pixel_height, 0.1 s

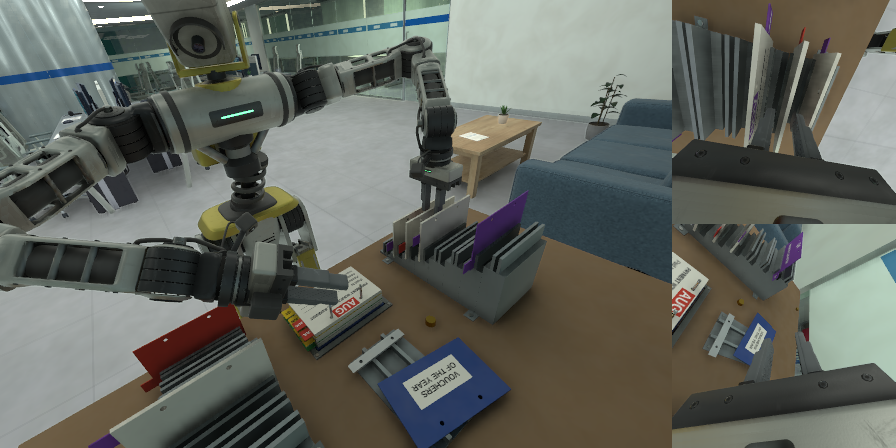R -37 307 308, 89 41 18, 44 -87 -20, 31. L 195 388 640, 0 100 1, -59 0 81, 26. Base. Camera 544, -6 54 84, 99 11 0

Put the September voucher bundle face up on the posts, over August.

R332281236494499492500 L430214136499500499474 B500500500
